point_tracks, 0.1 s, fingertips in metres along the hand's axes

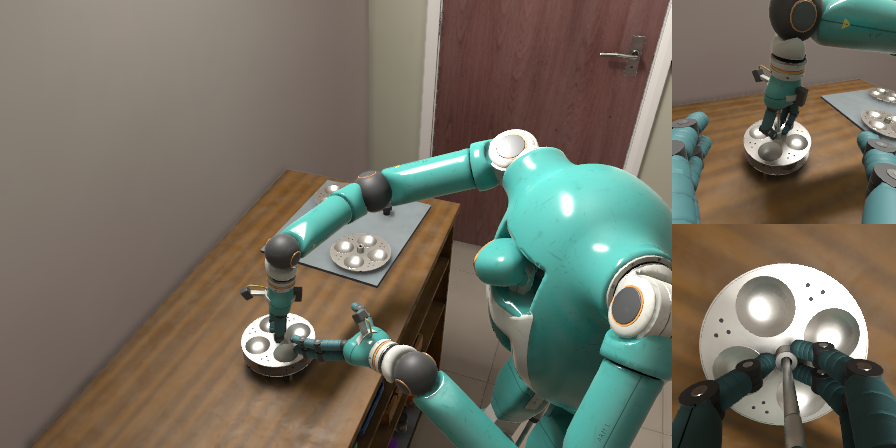R -129 241 1403, -9 79 60, -9 -61 79, 12, tips 0 -16 145, 12 14 146, -12 13 146. L -14 198 1219, -63 -21 75, 76 -41 52, 126, tips 0 75 145, 12 -74 147, -12 -74 147. Base. Camera 1091, -3 -81 -58
0: (279.4, 292.0, 1.331)
1: (277.3, 336.4, 1.391)
2: (277.0, 325.7, 1.416)
3 thumb: (0.000, -0.016, 0.145)
4 index: (0.012, 0.014, 0.146)
5 middle: (-0.012, 0.013, 0.146)
10: (369.2, 347.6, 1.129)
11: (355.7, 307.3, 1.257)
12: (298.3, 344.2, 1.182)
13 thumb: (0.000, 0.075, 0.145)
14 index: (0.012, -0.074, 0.147)
15 middle: (-0.012, -0.074, 0.147)
base: (0.000, 0.000, 0.000)

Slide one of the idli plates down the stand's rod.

0: (279.4, 291.4, 1.329)
1: (277.4, 337.2, 1.386)
2: (277.0, 323.9, 1.417)
3 thumb: (0.000, -0.021, 0.145)
4 index: (0.012, 0.020, 0.146)
5 middle: (-0.012, 0.020, 0.146)
10: (369.1, 347.5, 1.129)
11: (355.6, 307.2, 1.257)
12: (298.2, 344.0, 1.181)
